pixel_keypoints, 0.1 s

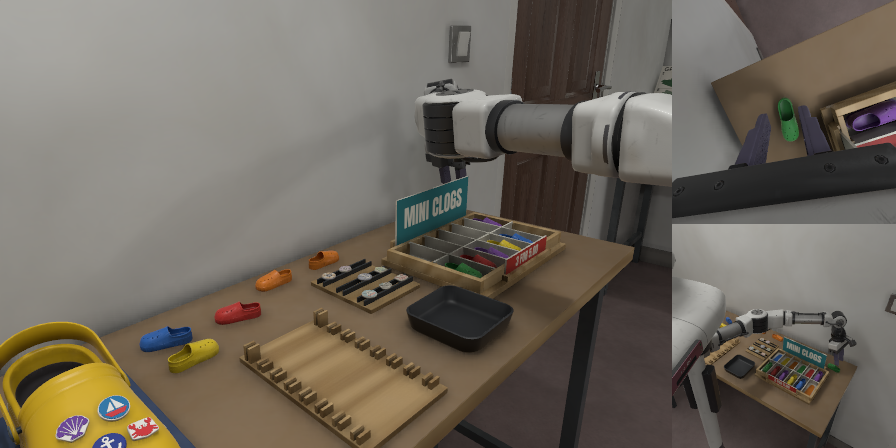R 279 -79 1134, 24 86 45, 57 25 -78, 34. Base. Camera 385, -3 -94 -33

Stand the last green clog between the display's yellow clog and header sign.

R610382503609450503626457503 B500500500
